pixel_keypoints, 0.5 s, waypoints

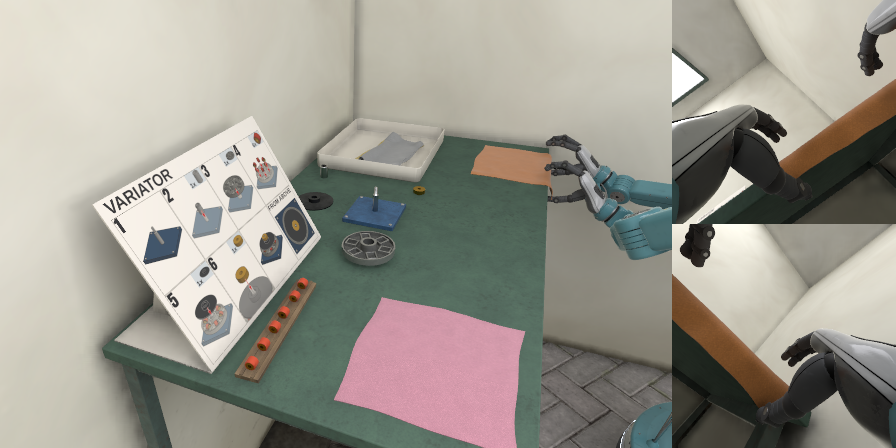R 663 -205 1470, -86 -8 51, -17 -89 -41, 78, tips 15 1 125, 21 94 126, 4 93 125. L 591 -112 1309, -82 -10 56, 17 90 40, 77, tips 15 -1 125, 21 -93 126, 4 -93 125. Base. Camera 565, 0 -86 -50

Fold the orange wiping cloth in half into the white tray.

R755408505711432506711383504t500500500i500500500m500500500 L761441500712464501712411499t500501500i500500500m500500500 B500500500
